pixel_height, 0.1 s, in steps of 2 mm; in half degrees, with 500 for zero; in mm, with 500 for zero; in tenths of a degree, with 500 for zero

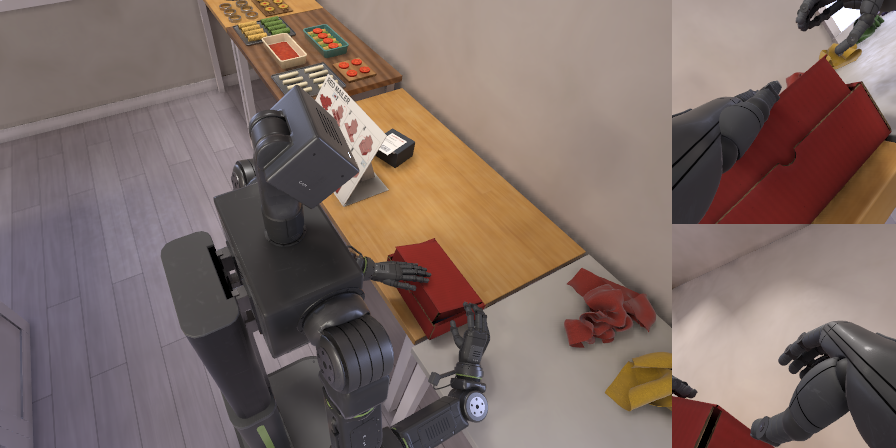R 318 907 467, -6 23 97, 35 -91 24, 56, tips 13 5 105, 18 73 106, 3 74 105, -10 74 103, -22 73 92. L 190 976 579, 48 87 -9, -88 48 -6, 25, tips 46 -87 63, 22 -120 82, 3 -129 85, -15 -122 82, -33 -102 73. Base. Camera 1884, 1 77 64, 100 -1 0

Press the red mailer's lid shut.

R460314489500500500501t500500500i500500500m500500500r500500500l499502499 L398292446500500500501t500500500i500500500m500499500r500500500l499499497 B500500500
